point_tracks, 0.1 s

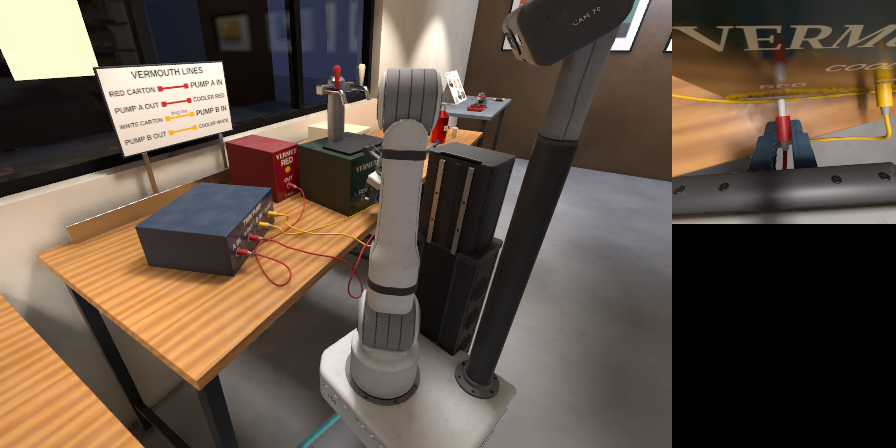R 125 -81 1057, -20 62 76, 67 -48 57, 14. Base. Camera 507, 0 -87 -49
0: (384.4, 171.3, 0.965)
1: (369.7, 200.6, 1.047)
2: (376.0, 196.1, 1.066)
base: (0.000, 0.000, 0.000)

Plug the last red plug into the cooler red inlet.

0: (383.2, 171.1, 0.969)
1: (369.7, 199.4, 1.054)
2: (373.4, 196.7, 1.066)
